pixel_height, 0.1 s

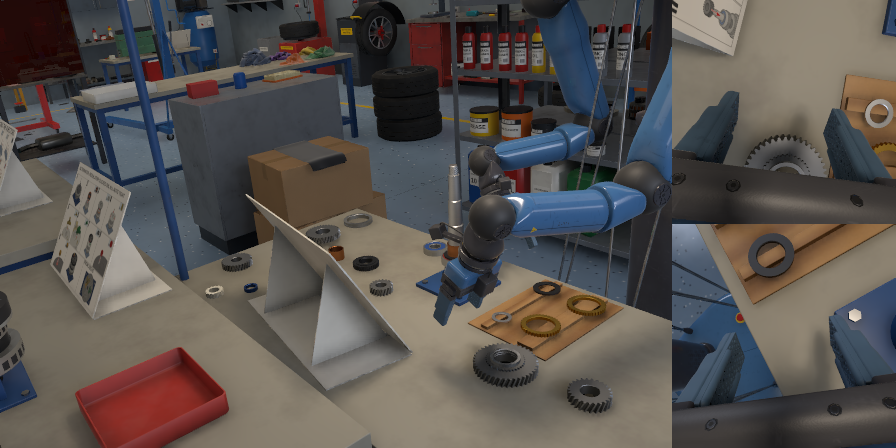R 354 626 1310, 17 78 -60, -96 0 -28, 78. L 165 594 1004, -22 92 32, 83 0 56, 78. Base. Camera 695, -4 37 93, 99 11 0

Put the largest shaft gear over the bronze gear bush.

R515245069500500500500 L458306101500500500500 B481535548
